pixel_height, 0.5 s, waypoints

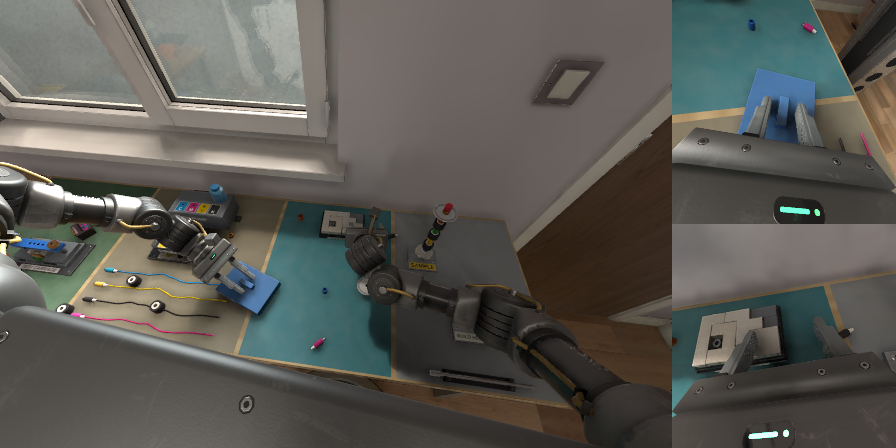R 93 629 461, 12 57 81, 99 -6 -10, 78. L -245 637 280, 73 57 -38, -46 0 -89, 34. Base. Head 12 53. Camera 676, 0 80 60, 100 0 0

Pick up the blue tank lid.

R366225054500500500500 L244281046500500500466 B500500500
